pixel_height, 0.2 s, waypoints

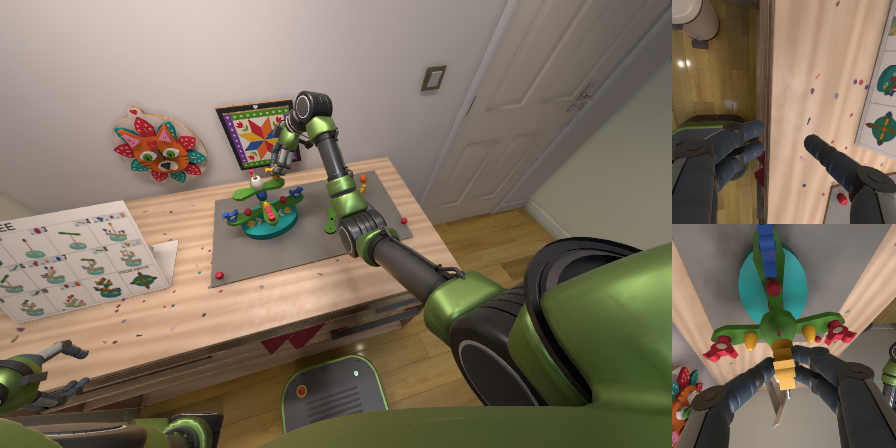R -195 470 574, -47 82 -32, 48 -7 -88, 12, tips 0 -14 146, 12 14 147, -12 15 147. L -578 597 41, -6 97 25, -22 -26 94, 39, tips 0 29 146, 12 -27 146, -12 -27 146. Base. Camera 718, 0 80 60, 100 0 0

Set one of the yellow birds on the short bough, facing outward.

R275170241501502501488t500507498i500496498m500494498 L076369121500500500501t500500499i500500500m500500500 B500500500
